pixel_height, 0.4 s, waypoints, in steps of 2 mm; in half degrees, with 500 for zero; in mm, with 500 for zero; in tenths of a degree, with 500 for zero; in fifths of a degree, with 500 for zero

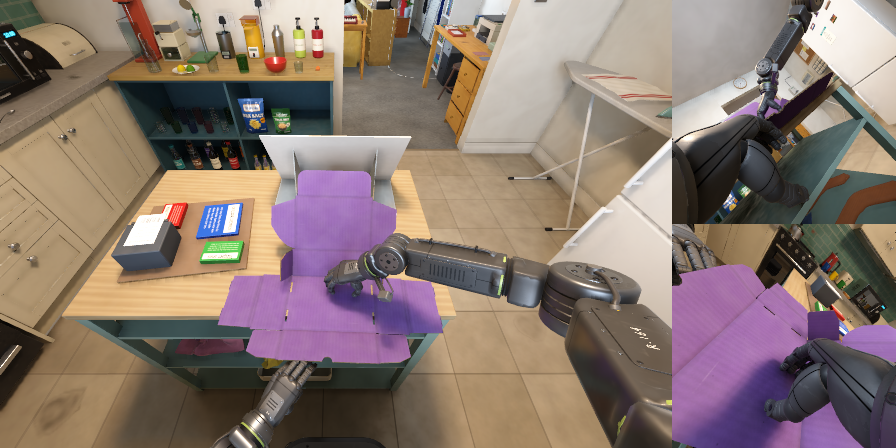R 23 618 338, -1 100 1, -98 -1 20, 45, tips 13 15 104, 17 70 106, 3 75 105, -10 76 102, -23 77 91. L -68 674 152, 39 73 56, -40 69 -60, 59, tips 13 -3 104, 18 -75 105, 4 -75 105, -10 -76 102, -23 -76 91. Base. Head 0 47. Camera 1493, 0 73 68, 100 0 0

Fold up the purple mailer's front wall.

R345293433500500500512t499490500i500504500m500500500r500500500l500500500 L305352448483484511501t500501500m500499500r500499500l500498499 B500500500
